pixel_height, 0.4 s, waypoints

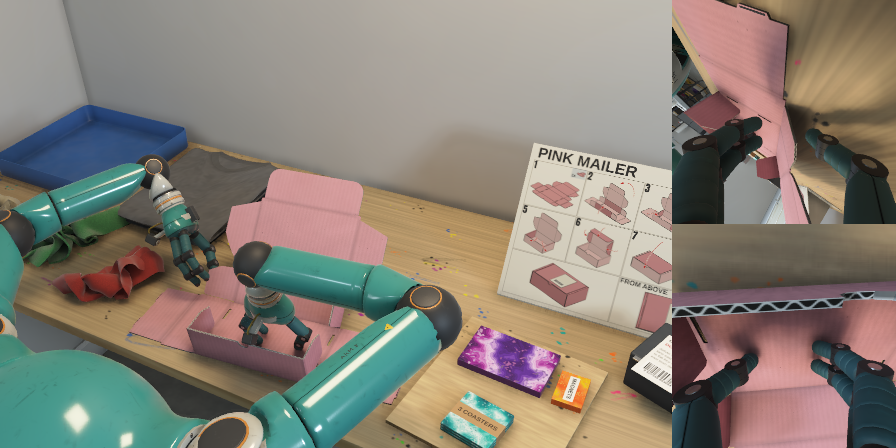R -142 933 981, 6 96 28, -93 -5 36, 58, tips 0 -37 145, 12 38 146, -12 37 146. L -297 912 1155, 46 70 -55, 28 48 83, 47, tips 0 33 145, 12 -32 147, -12 -31 147. Base. Camera 954, -2 57 82, 100 4 0

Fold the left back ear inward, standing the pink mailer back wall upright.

R281343010498500497498t500499501i500493501m500500500 L206273059499498492501t500500500i500500500m500500500 B500500500
